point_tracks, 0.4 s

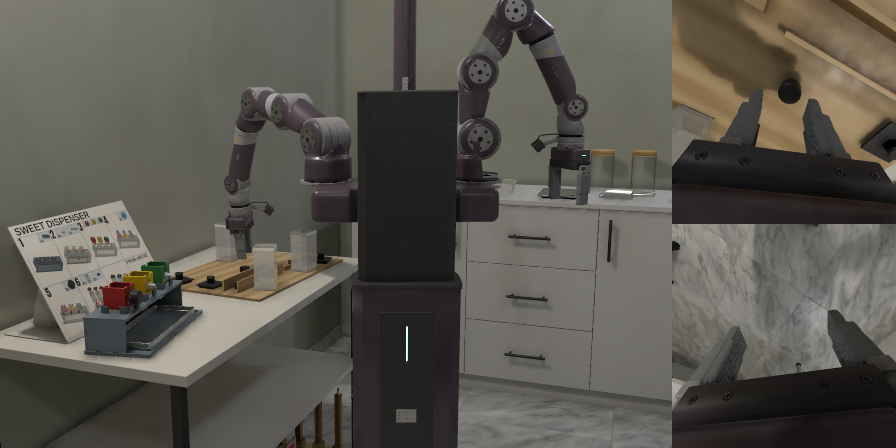R 581 -67 1894, 1 98 18, -37 -17 91, 94. L -282 87 2335, 6 95 30, -18 31 -94, 48. Base. Camera 592, -1 -98 -19
0: (569.3, 148.1, 1.872)
1: (582.3, 199.2, 1.842)
2: (552.5, 193.1, 1.946)
10: (239.7, 214.0, 2.299)
11: (240.2, 255.0, 2.304)
12: (246.6, 247.5, 2.367)
base: (0.000, 0.000, 0.000)

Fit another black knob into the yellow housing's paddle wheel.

0: (569.4, 148.1, 1.872)
1: (582.4, 199.3, 1.842)
2: (552.6, 193.1, 1.946)
10: (233.4, 214.7, 2.287)
11: (243.0, 254.5, 2.302)
12: (243.3, 245.6, 2.365)
